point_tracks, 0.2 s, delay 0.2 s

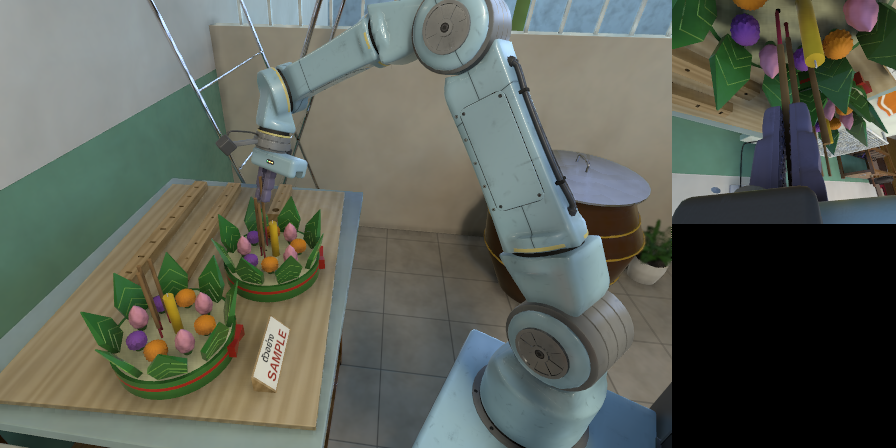R -142 -57 734, -24 93 27, 79 35 -50, 4. Base. Camera 547, 1 -83 -56
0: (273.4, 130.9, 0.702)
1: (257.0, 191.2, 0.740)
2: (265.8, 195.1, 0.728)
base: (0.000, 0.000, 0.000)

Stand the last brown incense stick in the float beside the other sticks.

0: (271.2, 134.8, 0.700)
1: (255.6, 195.3, 0.738)
2: (262.9, 198.6, 0.728)
